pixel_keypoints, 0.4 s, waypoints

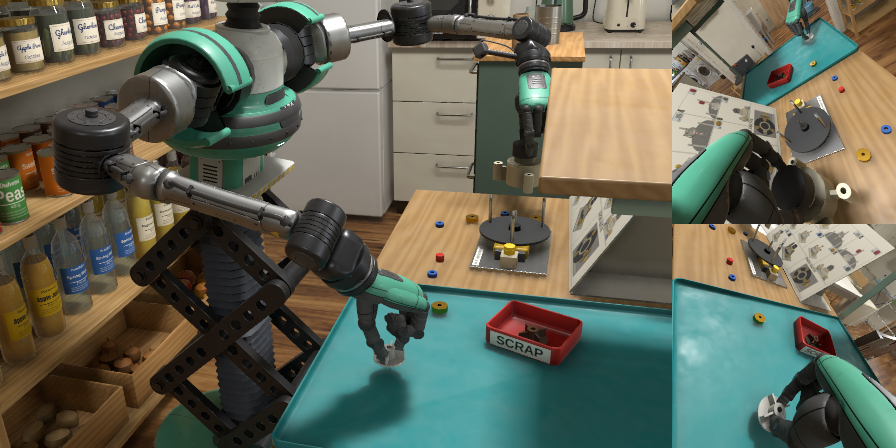R 71 162 913, 5 92 39, 87 -23 43, 2, tips 15 34 124, 16 59 125, 6 44 69, -10 40 61, -21 40 55. L 373 -156 1359, 5 92 40, 8 -40 91, 27, tips 15 -18 124, 15 -75 125, 6 -45 63, -10 -43 56, -22 -42 51. Base. Camera 558, -5 -92 -39

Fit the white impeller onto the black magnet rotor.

R587496572581615571593612566t501510497i501490497m500500495r500501497l500501497 L692288500687375495690383505t501476494i503523494m500500500r500500500l501500500 B500500500
